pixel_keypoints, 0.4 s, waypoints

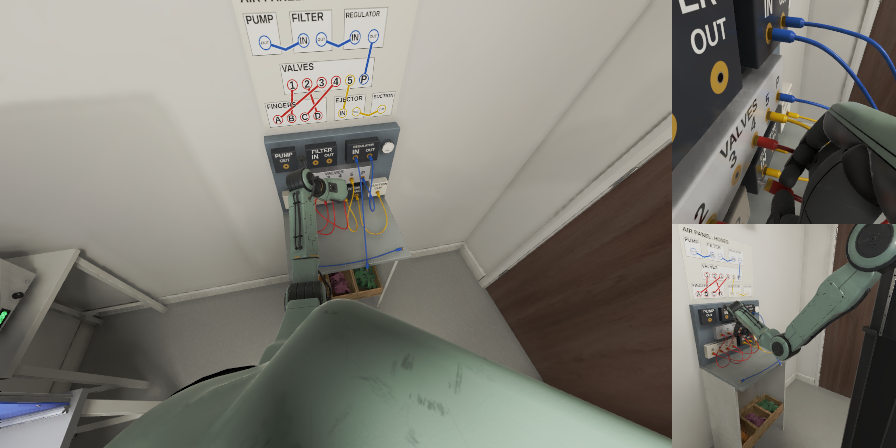R -18 -124 939, -14 13 98, 98 -8 15, 0, tips 23 43 129, 25 66 131, 8 54 76, -14 52 68. Base. Head -65 52. Camera 1625, 0 -62 -79

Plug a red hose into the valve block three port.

R499437507492450506496450506t502517492i504485491m500499501r500500500 B500500500 E501500
